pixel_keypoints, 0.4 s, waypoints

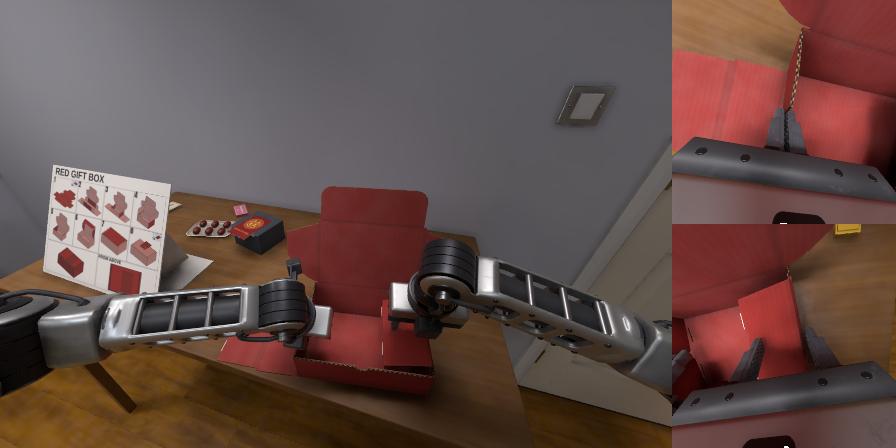R 144 188 469, 4 63 77, 99 8 -12, 58. L -56 212 517, 7 49 87, 99 7 -13, 3. Base. Head -2 32. Camera 495, 0 -85 -53

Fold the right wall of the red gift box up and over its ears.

R590615519557652511596658511 L465629561478658532470657530 B500500500
